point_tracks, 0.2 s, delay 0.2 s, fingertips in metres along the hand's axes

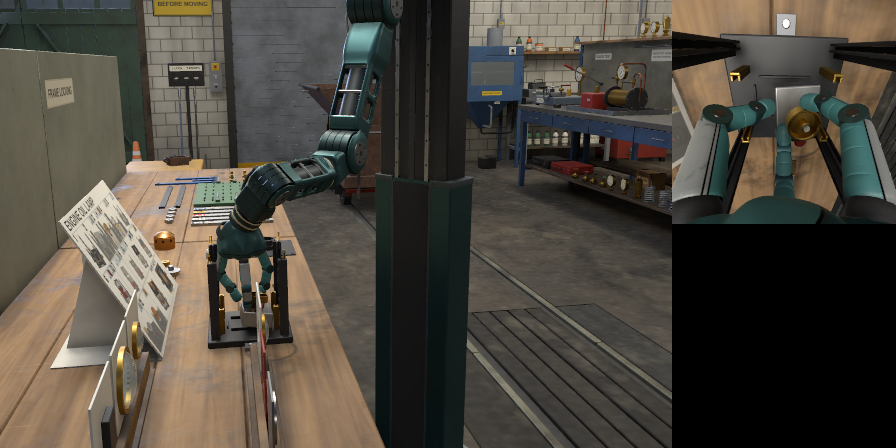R -177 143 1325, 4 94 33, 95 7 -32, 31, tips 0 -19 151, 25 15 154, -20 11 151. Base. Camera 517, -1 -97 -23
0: (240.0, 238.5, 1.285)
1: (233.8, 294.1, 1.333)
2: (257.0, 296.8, 1.317)
3 thumb: (0.000, -0.019, 0.151)
4 index: (0.025, 0.015, 0.154)
5 middle: (-0.020, 0.011, 0.151)
base: (0.000, 0.000, 0.000)

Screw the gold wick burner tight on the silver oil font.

0: (241.7, 240.6, 1.285)
1: (233.1, 295.8, 1.335)
2: (262.0, 299.1, 1.314)
3 thumb: (0.000, -0.033, 0.152)
4 index: (0.025, 0.014, 0.153)
5 middle: (-0.030, 0.018, 0.154)
